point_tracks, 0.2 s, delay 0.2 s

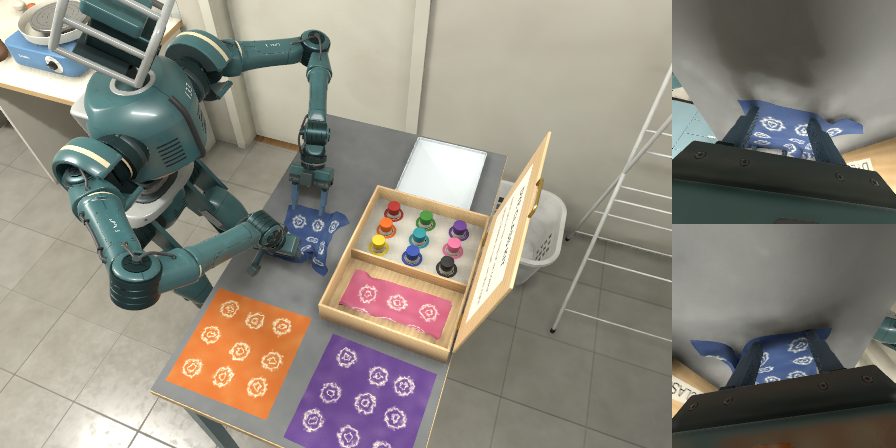R -131 75 1307, 14 32 94, -95 -21 22, 62. L -76 -44 1394, -12 91 40, 95 23 -23, 68. Base. Camera 1091, -5 -61 -79
0: (272.0, 238.6, 1.195)
1: (299.0, 255.8, 1.298)
2: (269.2, 248.8, 1.316)
10: (311.7, 165.1, 1.346)
11: (322.3, 210.4, 1.384)
12: (292.5, 203.4, 1.404)
base: (0.000, 0.000, 0.000)

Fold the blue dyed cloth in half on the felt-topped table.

0: (272.3, 241.0, 1.200)
1: (298.9, 258.6, 1.303)
2: (269.1, 251.6, 1.320)
10: (314.3, 163.1, 1.361)
11: (324.6, 207.6, 1.402)
12: (295.1, 200.5, 1.421)
